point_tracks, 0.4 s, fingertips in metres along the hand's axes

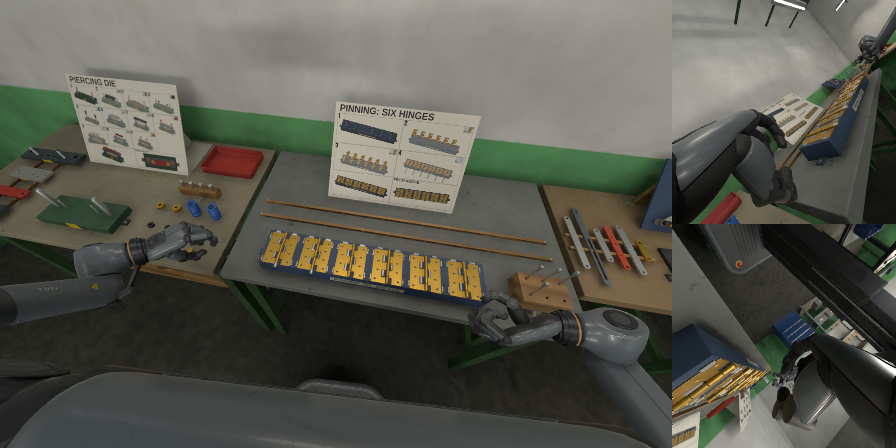R 308 173 568, -67 -56 49, -67 74 -6, 7, tips 17 30 107, 25 63 109, 6 44 74, -13 41 66. L -329 60 676, 55 20 81, -67 69 29, 15, tips 17 -24 108, 26 -68 109, 6 -44 75, -13 -40 67. Base. Head 6 54. Camera 676, 0 -59 -81
0: (531.7, 344.4, 0.508)
1: (478.9, 296.6, 0.568)
2: (471.0, 306.0, 0.567)
3 thumb: (0.017, 0.030, 0.107)
4 index: (0.025, 0.063, 0.109)
5 middle: (0.006, 0.044, 0.074)
6 ring: (-0.013, 0.041, 0.066)
10: (159.3, 239.2, 0.579)
11: (206.3, 250.3, 0.681)
12: (213.3, 241.5, 0.671)
13 thumb: (0.017, -0.024, 0.108)
14 index: (0.026, -0.068, 0.109)
15 middle: (0.006, -0.044, 0.075)
16 ring: (-0.013, -0.040, 0.067)
base: (0.000, 0.000, 0.000)
head: (0.100, 0.940)

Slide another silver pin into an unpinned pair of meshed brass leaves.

0: (572.9, 355.8, 0.498)
1: (521.9, 300.2, 0.563)
2: (513.0, 307.3, 0.558)
5 middle: (0.006, 0.044, 0.075)
10: (159.3, 239.1, 0.579)
11: (206.2, 250.3, 0.681)
12: (213.4, 241.4, 0.671)
13 thumb: (0.017, -0.024, 0.109)
15 middle: (0.006, -0.044, 0.074)
head: (0.103, 0.940)
